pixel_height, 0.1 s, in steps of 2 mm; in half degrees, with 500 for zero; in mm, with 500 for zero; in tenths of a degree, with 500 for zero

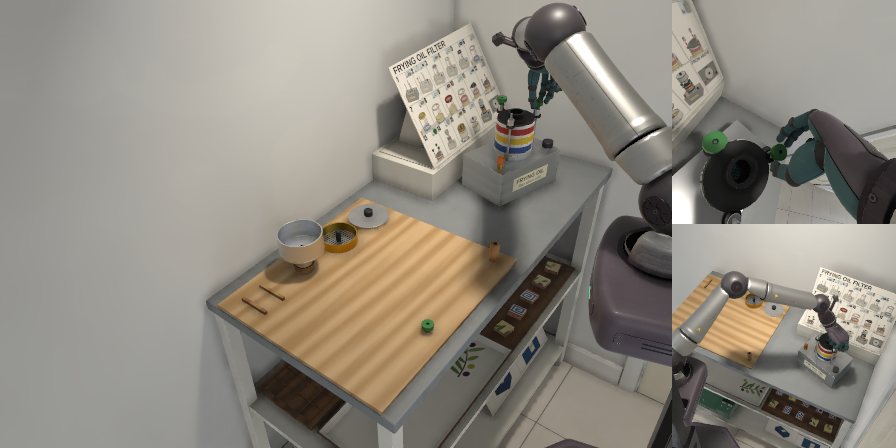R 485 656 1395, -1 100 -1, 75 2 66, 30, tips 15 23 124, 24 69 125, 6 69 125, -10 41 61, -22 40 55. Base. Camera 1769, -5 59 81, 100 8 0

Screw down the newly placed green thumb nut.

R538100556501434500501t500500500i500501499m500500501r500500502l500499504 B500500500
